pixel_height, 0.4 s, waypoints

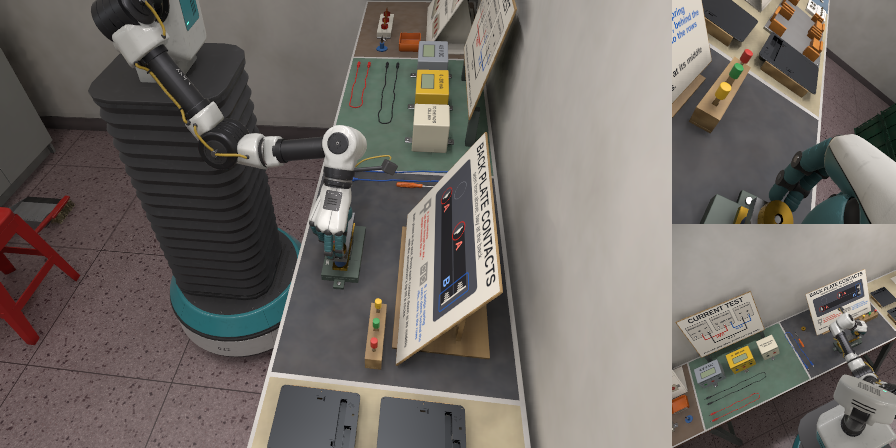R -33 785 709, -1 100 0, -29 0 -96, 26, tips 16 25 124, 24 66 125, 6 67 125, -10 43 56, -22 42 50. Base. Camera 877, -4 71 70, 100 5 0

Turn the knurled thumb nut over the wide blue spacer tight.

R338246091500398499505t498499500i500502500m500503500r500499502l501499501 B500500500
